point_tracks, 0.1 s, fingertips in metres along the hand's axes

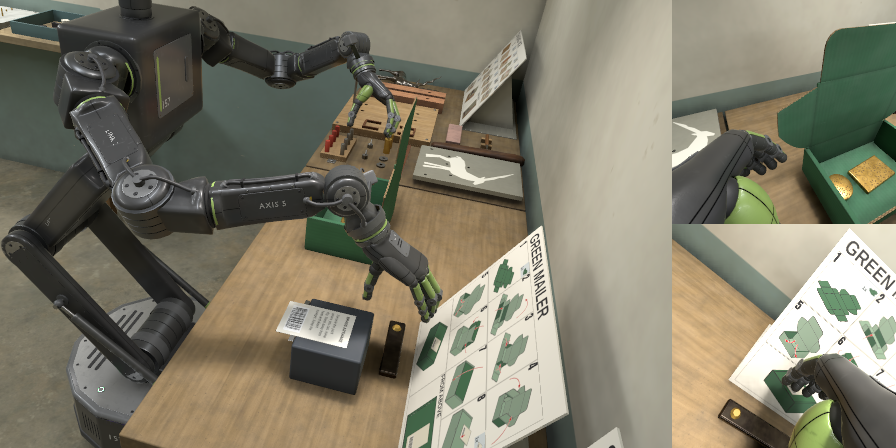R 101 126 913, -9 84 54, 97 20 -15, 84, tips 15 -3 125, 21 96 125, 4 97 125, -12 97 122, -27 97 106. L 82 -241 1350, -30 96 -2, -93 -28 25, 80, tips 15 1 124, 21 -94 125, 4 -94 125, -12 -94 122, -27 -96 107. Base. Camera 1507, 10 -84 -54
0: (407.1, 239.4, 0.848)
1: (365.2, 291.6, 0.921)
2: (426.7, 305.2, 0.905)
3 thumb: (0.015, -0.003, 0.125)
4 index: (0.021, 0.096, 0.125)
5 middle: (0.004, 0.097, 0.125)
6 ring: (-0.012, 0.097, 0.122)
7 little: (-0.027, 0.097, 0.106)
10: (382.4, 78.9, 1.352)
11: (349.2, 120.3, 1.362)
12: (387.4, 129.9, 1.337)
13 thumb: (0.015, 0.001, 0.124)
14 index: (0.021, -0.094, 0.125)
15 middle: (0.004, -0.094, 0.125)
16 ring: (-0.012, -0.094, 0.122)
17 little: (-0.027, -0.096, 0.107)
base: (0.000, 0.000, 0.000)

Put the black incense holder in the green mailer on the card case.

0: (405.8, 242.5, 0.852)
1: (364.6, 294.4, 0.925)
2: (425.2, 307.7, 0.910)
3 thumb: (0.015, -0.002, 0.125)
4 index: (0.021, 0.094, 0.125)
5 middle: (0.004, 0.095, 0.125)
7 little: (-0.027, 0.096, 0.107)
10: (382.5, 79.0, 1.353)
11: (349.3, 120.4, 1.362)
12: (387.5, 130.0, 1.337)
17 little: (-0.027, -0.095, 0.106)
